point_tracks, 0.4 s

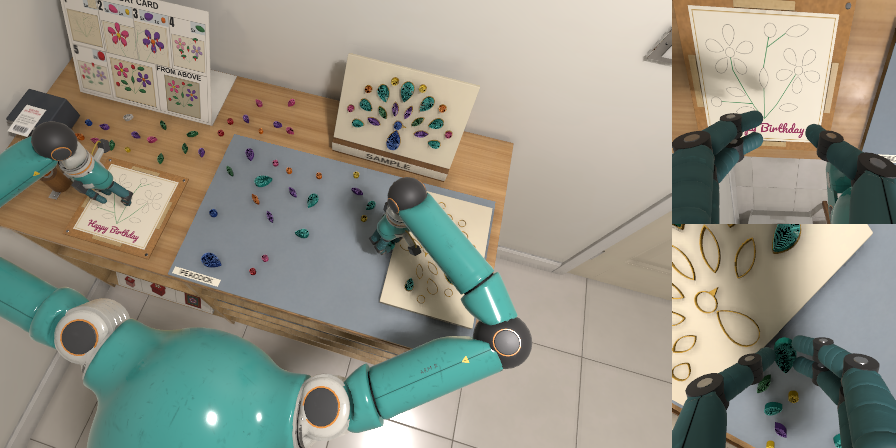R 130 41 1013, -1 40 92, -87 44 -20, 16, tips 0 -17 145, 12 16 146, -12 16 147. L -522 -61 1006, 0 39 92, 96 27 -11, 40, tips 0 29 145, 12 -28 147, -12 -28 147. Base. Camera 1812, 1 -40 -92
0: (397.2, 220.0, 0.903)
1: (396.2, 237.1, 1.017)
2: (383.5, 243.8, 1.009)
3: (0.000, -0.017, 0.145)
4: (0.012, 0.016, 0.146)
5: (-0.012, 0.016, 0.147)
10: (86.7, 171.4, 0.896)
11: (125.2, 200.3, 1.003)
12: (102.3, 193.7, 1.010)
13: (0.000, 0.029, 0.145)
14: (0.012, -0.028, 0.147)
15: (-0.012, -0.028, 0.147)
base: (0.000, 0.000, 0.000)

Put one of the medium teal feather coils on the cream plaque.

0: (435.1, 253.5, 0.875)
1: (427.8, 269.5, 0.986)
2: (419.5, 272.2, 0.984)
3: (0.000, -0.011, 0.144)
4: (0.012, 0.012, 0.146)
5: (-0.012, 0.012, 0.146)
10: (86.7, 171.5, 0.896)
11: (125.2, 200.4, 1.003)
12: (102.2, 193.8, 1.010)
13: (0.000, 0.030, 0.146)
